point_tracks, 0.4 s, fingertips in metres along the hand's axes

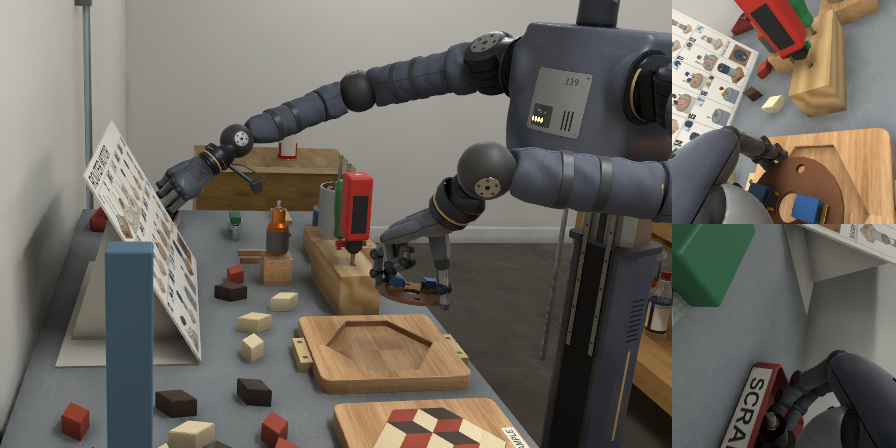R -367 -24 1674, -75 60 29, -16 26 -95, 16, tips 15 29 125, 23 61 126, 6 60 124, -10 43 56, -22 42 51. L 108 92 1125, -7 96 28, 73 24 -64, 91, tips 15 6 124, 24 -100 126, 6 -99 126, -10 -43 56, -22 -42 51. Base. Camera 509, 7 -96 -28
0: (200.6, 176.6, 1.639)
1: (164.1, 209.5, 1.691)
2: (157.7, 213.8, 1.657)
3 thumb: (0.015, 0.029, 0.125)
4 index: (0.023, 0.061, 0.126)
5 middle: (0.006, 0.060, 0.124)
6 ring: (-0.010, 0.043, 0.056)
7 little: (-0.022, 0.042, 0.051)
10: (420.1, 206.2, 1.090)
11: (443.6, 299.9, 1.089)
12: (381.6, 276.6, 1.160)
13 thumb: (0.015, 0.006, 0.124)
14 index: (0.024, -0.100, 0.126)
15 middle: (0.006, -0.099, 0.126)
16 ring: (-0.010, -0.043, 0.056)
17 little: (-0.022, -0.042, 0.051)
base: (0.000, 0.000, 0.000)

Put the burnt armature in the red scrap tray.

0: (200.9, 177.5, 1.640)
1: (163.1, 211.2, 1.685)
2: (159.3, 213.7, 1.665)
3 thumb: (0.017, 0.050, 0.118)
4 index: (0.022, 0.051, 0.122)
5 middle: (0.006, 0.050, 0.120)
10: (419.7, 206.1, 1.090)
11: (438.8, 298.1, 1.093)
12: (385.1, 277.9, 1.155)
13 thumb: (0.014, -0.006, 0.126)
14 index: (0.024, -0.096, 0.127)
15 middle: (0.006, -0.090, 0.126)
16 ring: (-0.010, -0.042, 0.056)
17 little: (-0.021, -0.041, 0.052)
